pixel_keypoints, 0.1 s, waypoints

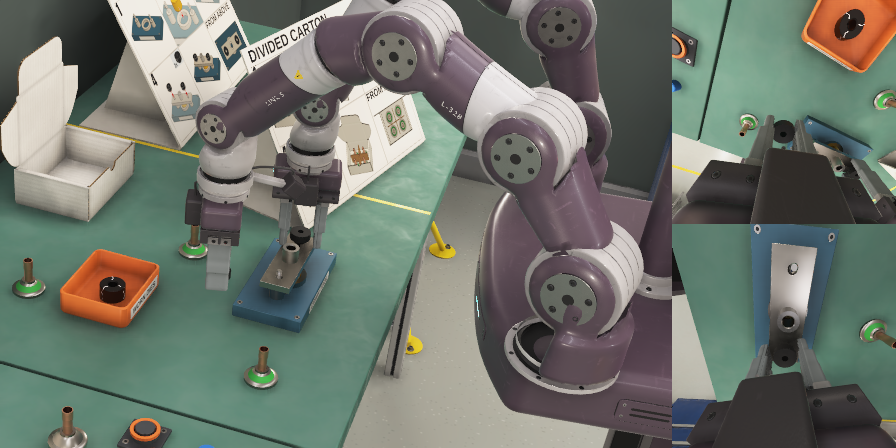R -52 17 1647, -11 84 53, -99 -10 -6, 39. L -154 63 1461, -12 85 52, -2 -52 85, 28. Base. Camera 948, 12 -84 -52

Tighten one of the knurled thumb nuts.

R472411500471517499457515501 L388453500383558497381583503 B501500500
